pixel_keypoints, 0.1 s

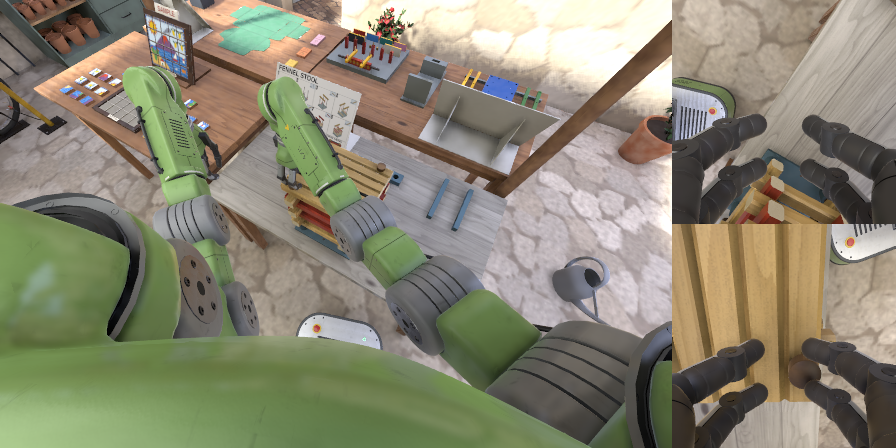R -112 -139 723, -1 44 90, -51 77 -38, 25, tips 19 -21 146, 18 21 147, -18 23 149, -18 -21 146. L -370 -161 719, 0 44 90, -2 -90 44, 24, tips 19 20 147, 18 -20 147, -18 -20 146, -18 21 147. Base. Camera 913, 0 -44 -90

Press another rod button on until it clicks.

R448388493461422496450441492t500500500i500501500m500503500r500500500 L352372498376407501372428496t500500500i500500500m500500500r500500500 B500500500
